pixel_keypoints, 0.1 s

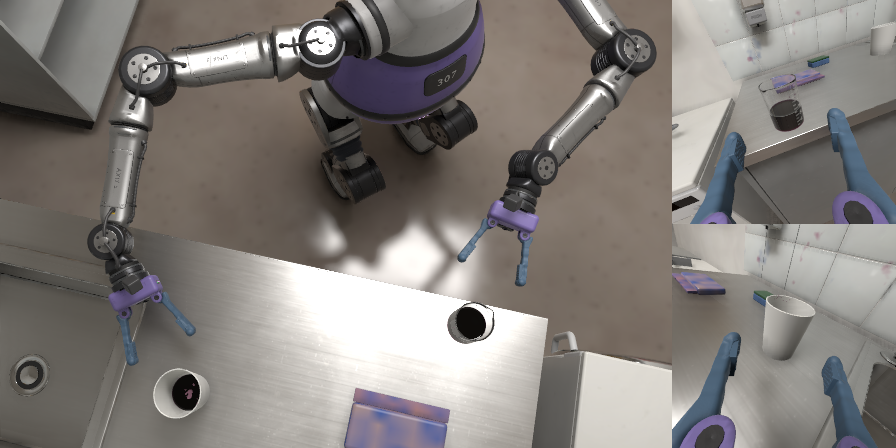R -321 220 1056, 45 89 -3, -89 45 -10, 100. L 294 83 1086, -40 92 -7, -91 -39 12, 100. Camera 1141, -2 -26 -97

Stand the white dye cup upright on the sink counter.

R293579500351644501292689501 L677478500624546500684583500
